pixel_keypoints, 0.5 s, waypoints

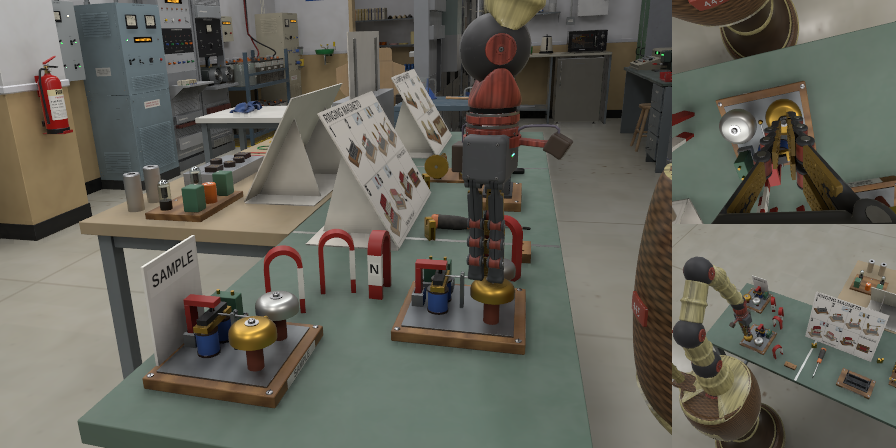R 202 55 780, 5 95 30, -45 29 -84, 8. Base. Camera 400, -5 -95 -31

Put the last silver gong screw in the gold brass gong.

R656428505662558489645558521 B500500500
